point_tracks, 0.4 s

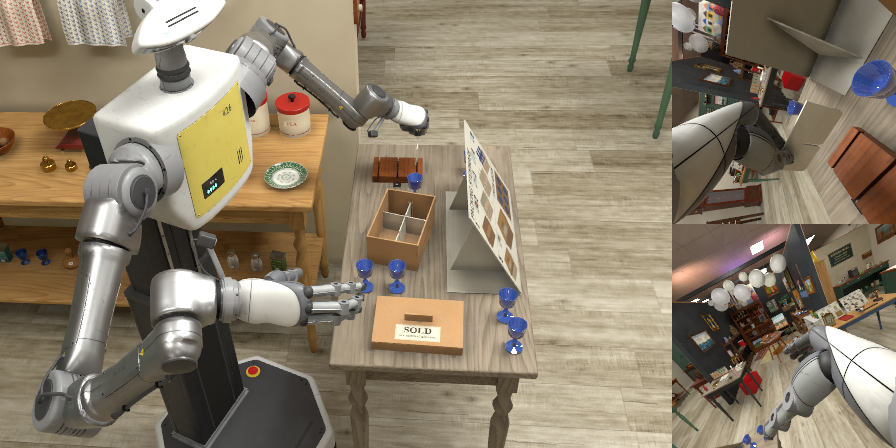R -16 89 1150, 61 -16 77, 78 26 -56, 104, tips 9 -10 133, 25 112 135, 7 113 135, -11 113 131. L 248 -279 2237, 22 24 94, -97 -5 24, 0, tips 18 -47 134, 18 -58 135, 7 -47 72, -11 -44 63. Base. Camera 2238, -6 -75 -66
0: (272.6, 298.3, 1.057)
1: (294.8, 268.1, 1.185)
2: (356.2, 292.1, 1.115)
3: (0.009, -0.010, 0.133)
4: (0.025, 0.112, 0.135)
5: (0.007, 0.113, 0.135)
6: (-0.011, 0.113, 0.131)
10: (411.5, 116.5, 2.124)
11: (413.2, 131.4, 2.239)
12: (419.7, 131.5, 2.234)
13: (0.018, -0.047, 0.134)
14: (0.018, -0.058, 0.135)
15: (0.007, -0.047, 0.072)
16: (-0.011, -0.044, 0.063)
base: (0.000, 0.000, 0.000)

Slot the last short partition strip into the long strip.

0: (272.3, 298.8, 1.057)
1: (294.5, 268.4, 1.184)
2: (355.9, 292.4, 1.115)
10: (402.5, 114.2, 2.053)
11: (411.7, 130.0, 2.164)
12: (417.9, 131.2, 2.155)
13: (0.023, -0.085, 0.112)
14: (0.027, -0.019, 0.111)
15: (0.007, -0.047, 0.068)
16: (-0.011, -0.046, 0.060)
